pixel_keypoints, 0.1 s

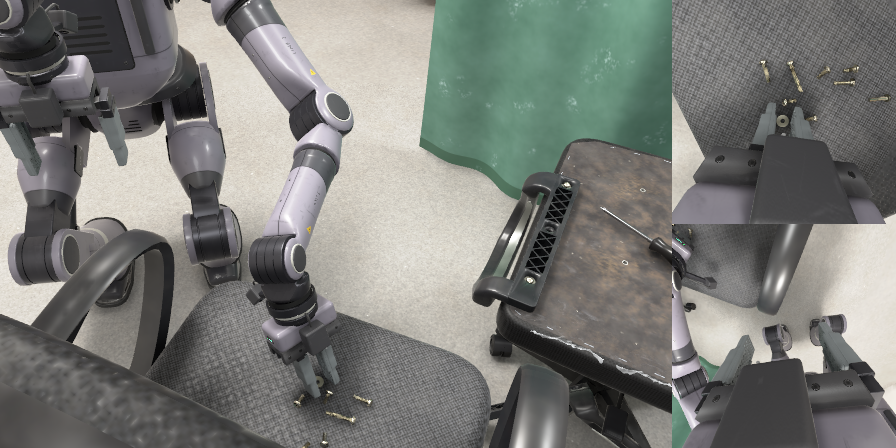R -320 -83 683, 0 68 73, -98 13 -12, 94. L -22 228 810, 26 87 41, -79 44 -42, 24. Camera 1224, 0 -68 -73

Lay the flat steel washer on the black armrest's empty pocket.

R204270500 L460634502473743503495720501
